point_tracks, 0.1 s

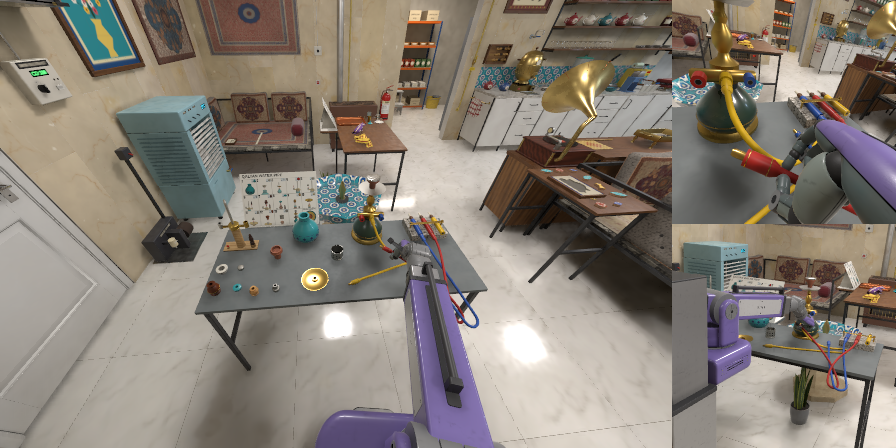R 246 131 972, -38 51 77, 57 -53 63, 0, tips 17 37 104, 19 58 105, 7 32 71, -8 28 65, -17 31 56. Base. Camera 858, 0 -76 -65
0: (409.3, 241.0, 0.879)
1: (390.7, 254.7, 0.966)
2: (392.6, 251.9, 0.978)
3: (0.017, 0.037, 0.104)
4: (0.019, 0.058, 0.105)
5: (0.007, 0.032, 0.071)
6: (-0.008, 0.028, 0.065)
7: (-0.017, 0.031, 0.056)
base: (0.000, 0.000, 0.000)

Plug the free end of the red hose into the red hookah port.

0: (401.1, 238.1, 0.868)
1: (382.9, 249.8, 0.962)
2: (385.6, 247.4, 0.973)
3: (0.021, 0.057, 0.090)
4: (0.024, 0.037, 0.087)
5: (0.007, 0.033, 0.070)
6: (-0.008, 0.028, 0.063)
7: (-0.017, 0.031, 0.057)
